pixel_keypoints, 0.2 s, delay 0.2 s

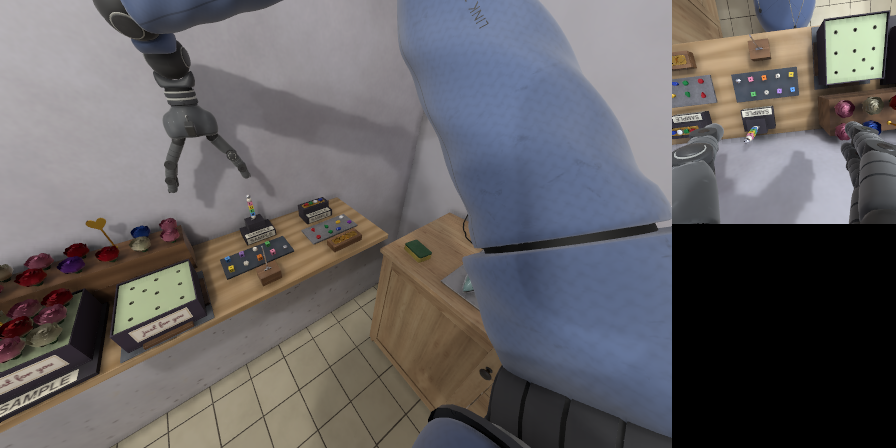R -344 -128 613, 0 81 59, -91 24 -33, 152, tips 0 -92 177, 15 90 178, -15 90 178. Camera 531, 0 -81 -59

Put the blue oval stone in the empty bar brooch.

R364361510410422504345436513t500509500i500491500m500491500
